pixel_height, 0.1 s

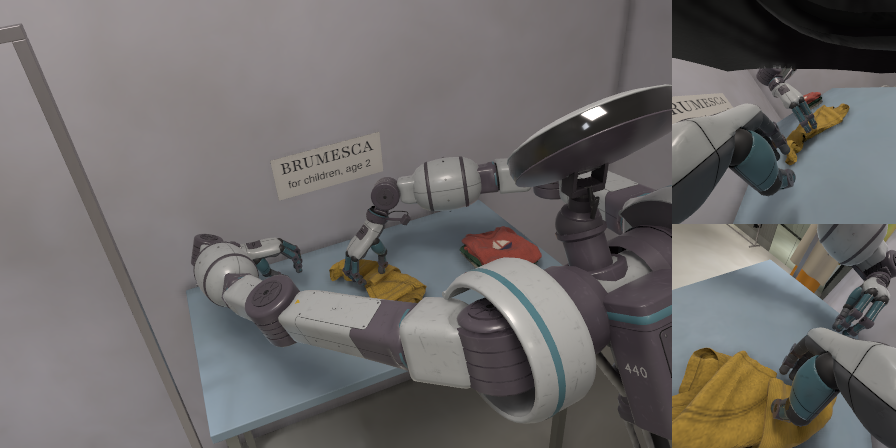R -27 975 1268, 13 99 6, -91 14 -38, 45, tips 21 25 153, 30 91 154, 6 91 154. L -261 933 1264, 46 87 16, -82 49 -30, 26, tips 22 -34 153, 30 -82 154, 6 -81 154. Base. Camera 1030, -7 53 85, 99 13 0

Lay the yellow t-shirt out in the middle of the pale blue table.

R370273054500500499501t500500500i500500500 L290271098500500500499t500500500i500501500m500500500 B500500500
